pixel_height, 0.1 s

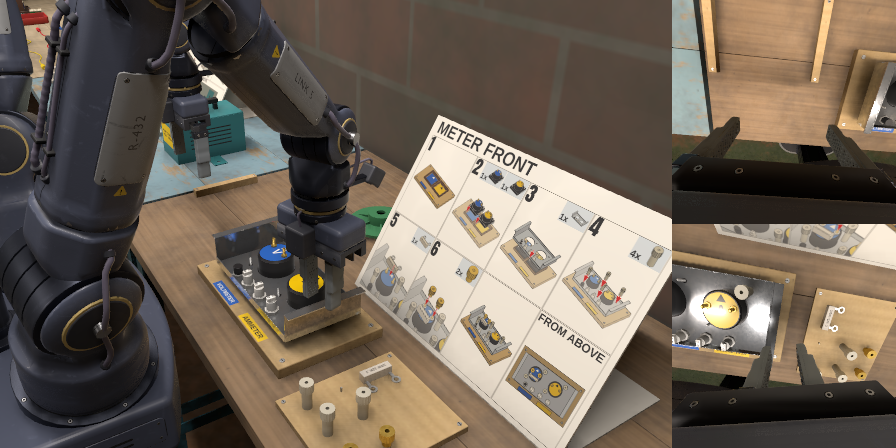R -20 482 677, 0 100 0, 72 0 -69, 31. L -257 444 1032, 0 100 0, 53 0 -85, 110. Base. Camera 595, 0 49 87, 100 0 0

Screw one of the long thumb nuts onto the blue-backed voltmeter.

R312316112500450500500 L190157151500500500500 B500500500
